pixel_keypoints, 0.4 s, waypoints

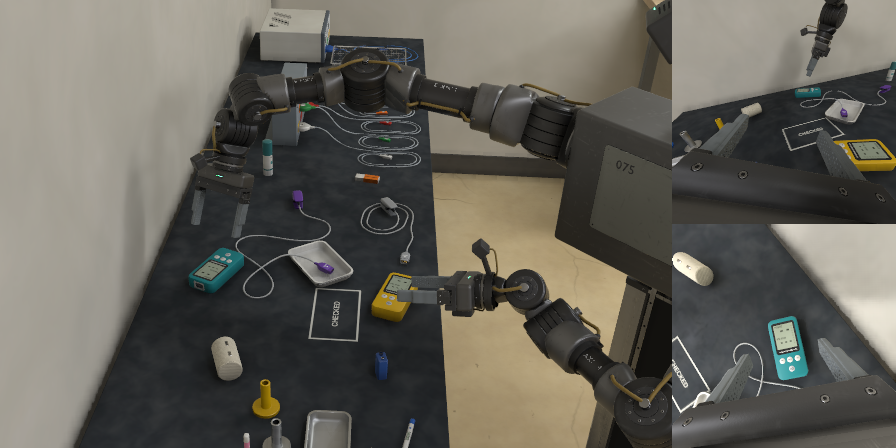R -251 3 1769, -21 96 17, -88 -26 39, 92. L 138 118 1546, -94 -1 33, 33 -17 93, 95. Camera 1075, 2 -85 -53

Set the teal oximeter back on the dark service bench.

done
